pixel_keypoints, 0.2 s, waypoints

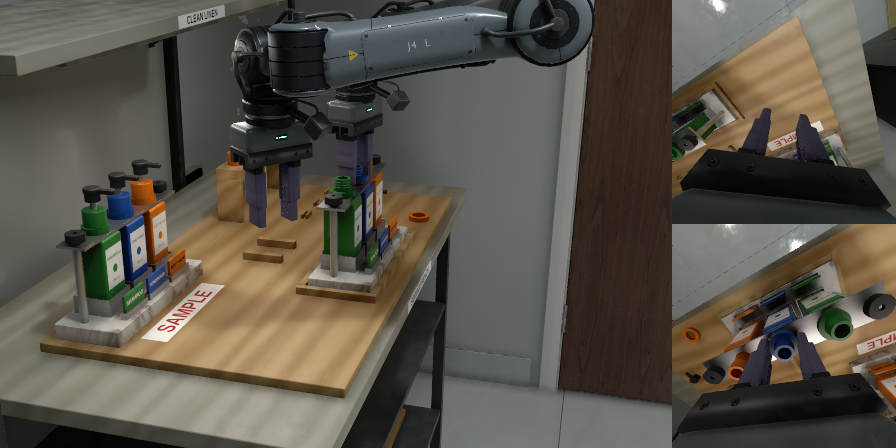R 31 -83 1427, 0 94 33, -53 28 -80, 38. L -82 -14 1154, 1 94 34, -82 20 -53, 37. Base. Camera 580, 0 -94 -34

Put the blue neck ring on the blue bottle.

R518319501521425491515429512 L434349500 B500500500
